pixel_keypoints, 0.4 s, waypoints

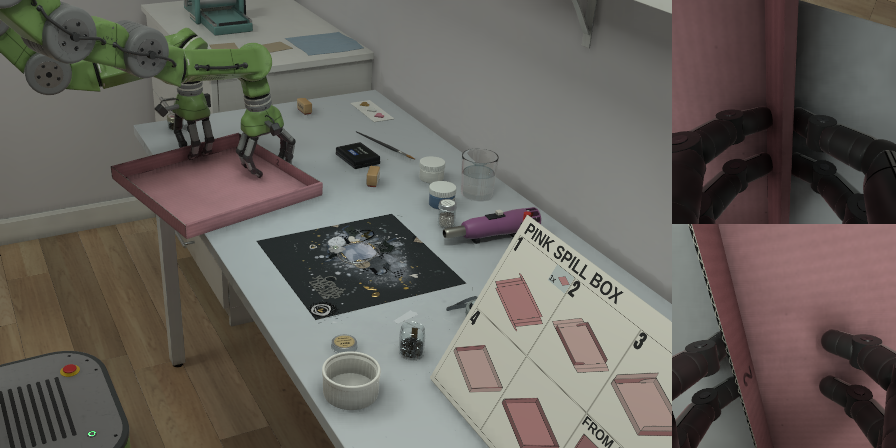R -156 -137 2103, 11 84 53, -86 34 -37, 58, tips 19 -41 147, 18 33 145, -18 34 145, -18 -39 146. L -339 -174 2177, -1 88 48, -60 -39 70, 8, tips 18 9 145, 18 -15 144, -18 -14 144, -18 9 145. Base. Camera 1651, 1 -88 -48

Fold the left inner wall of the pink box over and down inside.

R423349501447410502415428501t500503499i500504501m500504501r500502500 L355319499357387498361391500t500475485i500534479m500534479r500464476 B500500500
